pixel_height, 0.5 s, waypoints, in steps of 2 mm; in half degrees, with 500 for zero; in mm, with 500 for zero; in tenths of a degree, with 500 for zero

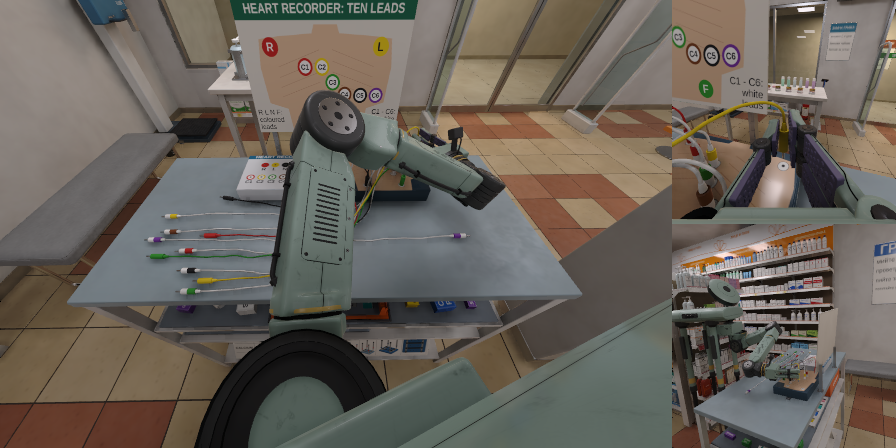R 242 336 606, -29 5 96, 96 -3 29, 11. Base. Camera 1344, 0 76 64, 100 0 0

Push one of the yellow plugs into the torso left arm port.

R413143490502501502489 B500500500
